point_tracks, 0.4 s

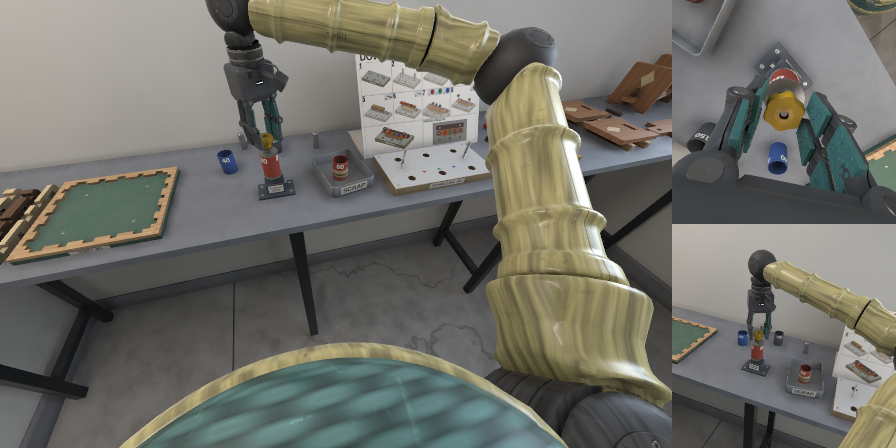R -167 -208 580, 0 68 74, -70 53 -48, 41. Camera 455, 0 -68 -74
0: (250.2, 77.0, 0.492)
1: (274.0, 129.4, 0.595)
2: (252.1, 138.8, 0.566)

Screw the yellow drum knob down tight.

0: (250.1, 77.0, 0.492)
1: (272.9, 130.7, 0.591)
2: (253.0, 137.5, 0.570)
